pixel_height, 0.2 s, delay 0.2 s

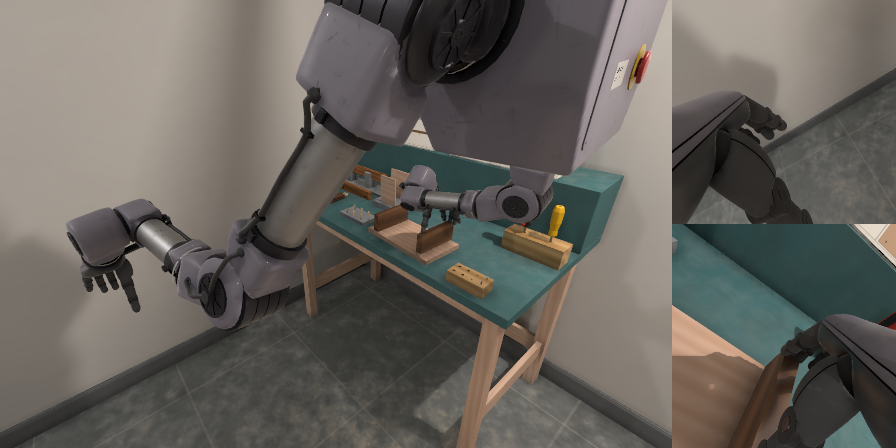R 317 561 1025, 2 100 2, 83 -3 56, 96, tips 14 -15 122, 26 104 125, 5 106 124, -16 107 122, -39 99 105. L -474 460 580, 0 100 0, 70 0 -72, 96, tips 15 12 123, 26 -105 124, 5 -106 125, -16 -106 122, -40 -102 103. Base. Camera 669, -2 47 88, 100 4 0

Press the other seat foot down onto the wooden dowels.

R434228092495499506492t503506502i500502500m500500503r500500500l499503499 L126293209 B500500500
